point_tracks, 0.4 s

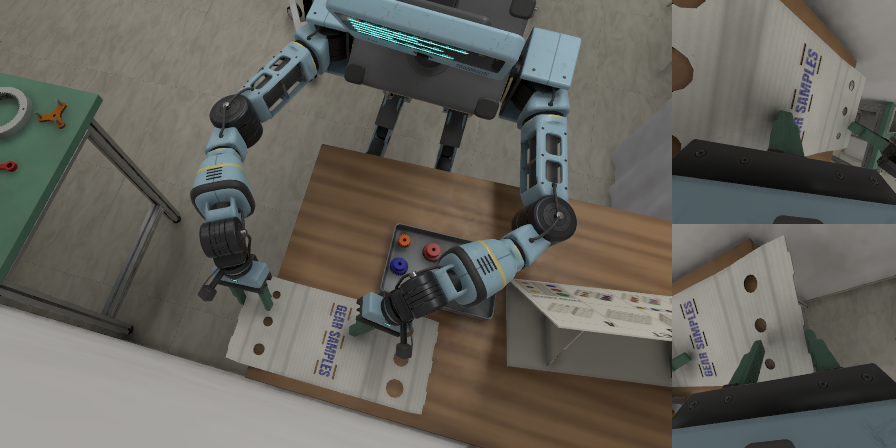R -179 171 1000, 17 70 69, -92 -14 36, 58. L 43 230 979, -58 47 66, -81 -41 -42, 0. Base. Camera 1792, -3 -37 -93
0: (236.9, 265.9, 0.917)
1: (269.3, 303.7, 0.986)
2: (239.3, 296.7, 1.014)
10: (391.2, 310.0, 0.899)
11: (350.9, 327.5, 0.975)
12: (358.2, 330.4, 0.983)
base: (0.000, 0.000, 0.000)

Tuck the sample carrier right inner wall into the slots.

0: (230.1, 261.8, 0.892)
1: (270.1, 301.1, 0.948)
2: (242.6, 296.0, 0.986)
10: (389.4, 311.0, 0.907)
11: (349.9, 327.9, 0.984)
12: (357.2, 330.8, 0.992)
